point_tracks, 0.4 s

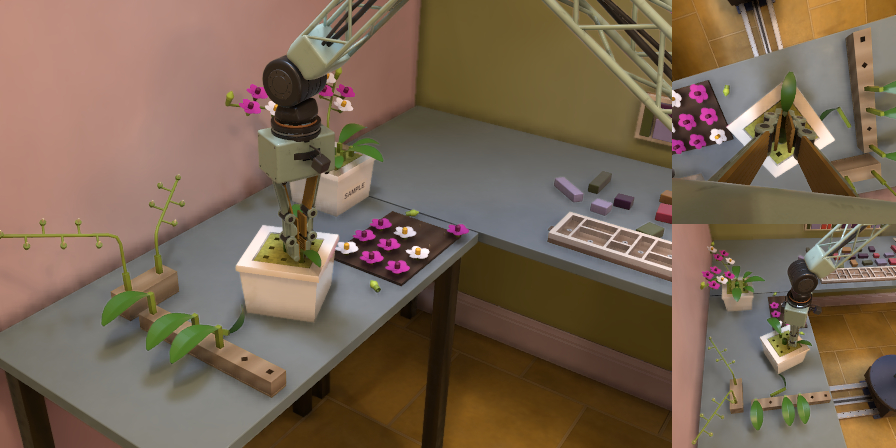R -73 43 1537, -1 87 49, -86 24 -45, 8. Camera 921, 1 -87 -49
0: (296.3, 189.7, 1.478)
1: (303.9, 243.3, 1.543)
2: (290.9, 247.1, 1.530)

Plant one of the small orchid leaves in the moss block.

0: (296.3, 191.2, 1.479)
1: (306.4, 243.9, 1.547)
2: (288.3, 249.2, 1.529)
